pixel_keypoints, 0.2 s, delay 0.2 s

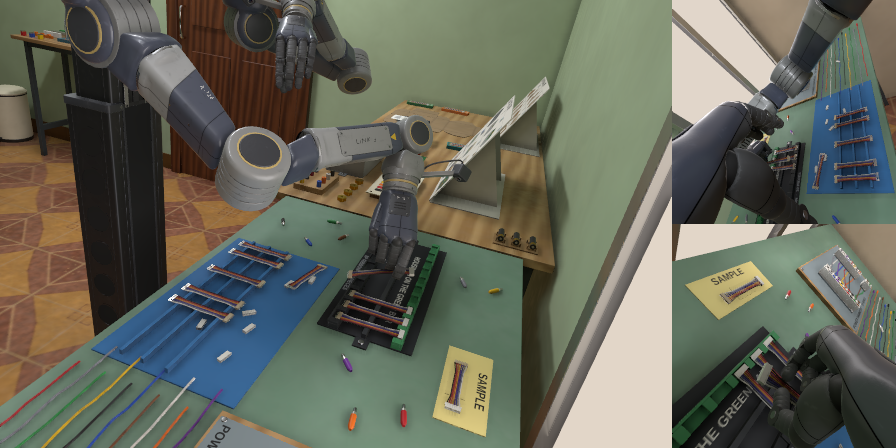R 100 84 810, -13 90 43, -10 41 -90, 2, tips 18 35 106, 18 59 108, 6 45 62, -10 43 56, -22 42 51. L -101 -268 910, -11 98 19, -9 -20 98, 96, tips 15 12 123, 21 -106 124, 4 -106 125, -13 -107 122, -28 -104 102. Base. Camera 490, 12 -89 -44

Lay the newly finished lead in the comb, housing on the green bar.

R580497541567583535565590542t501510494i502490495m500500500r500500500l501499501 L452193500 B500500500
